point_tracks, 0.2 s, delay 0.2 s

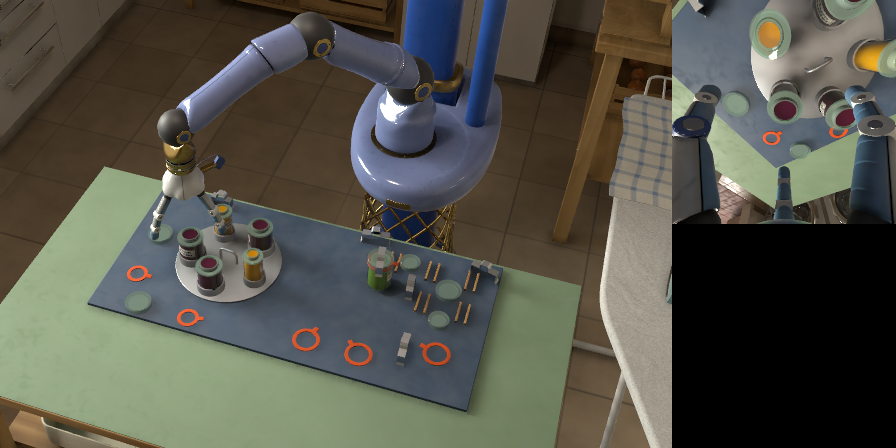R -321 -13 1954, -3 70 71, 14 71 -69, 142, tips 0 -83 147, 70 41 147, -71 41 147. Base. Camera 1537, 3 -70 -72
0: (181.7, 176.0, 1.868)
1: (185.9, 191.4, 2.010)
2: (187.8, 243.9, 1.898)
3: (0.000, -0.083, 0.147)
4: (0.070, 0.041, 0.147)
5: (-0.071, 0.041, 0.147)
base: (0.000, 0.000, 0.000)

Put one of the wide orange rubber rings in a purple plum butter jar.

0: (194.2, 179.6, 1.856)
1: (197.7, 198.5, 1.989)
2: (199.9, 243.9, 1.893)
3: (0.000, -0.066, 0.146)
4: (0.057, 0.033, 0.146)
5: (-0.057, 0.033, 0.146)
